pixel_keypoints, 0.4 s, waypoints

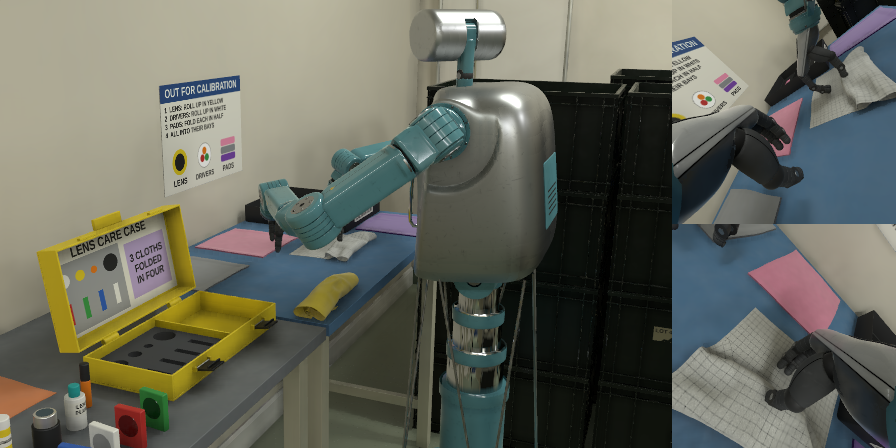R -14 42 2215, 27 95 13, -88 19 44, 36, tips 15 21 124, 21 72 125, 4 72 125. L -154 46 2041, -4 87 50, 14 50 -86, 40, tips 15 -19 124, 21 -74 125, 4 -74 125. Base. Camera 1462, 1 -97 -26

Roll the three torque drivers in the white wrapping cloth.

R480459501499518502484522501t500500500i500500500m500500500 L441465500t500500500i500500500m500500500 B500500500
